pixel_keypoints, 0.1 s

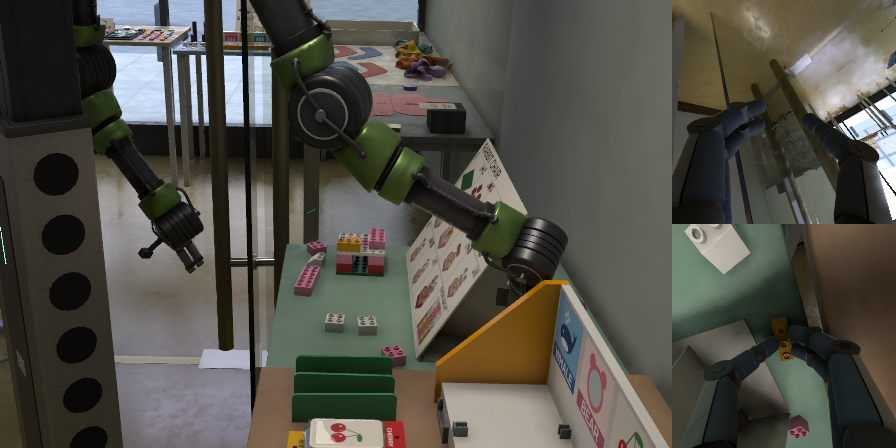R 287 221 1211, -2 93 37, -25 36 -90, 9, tips 0 -14 144, 12 11 146, -12 13 146. L -337 69 1719, 7 49 87, -66 -63 41, 41, tips 0 29 145, 12 -28 147, -12 -28 147. Base. Camera 1436, 2 -93 -37

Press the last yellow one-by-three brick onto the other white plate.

R690591487681689485680699492t500531481i500474486m500475487 L335505500340530501358559499t500500500i500499500m500499500 B500500500
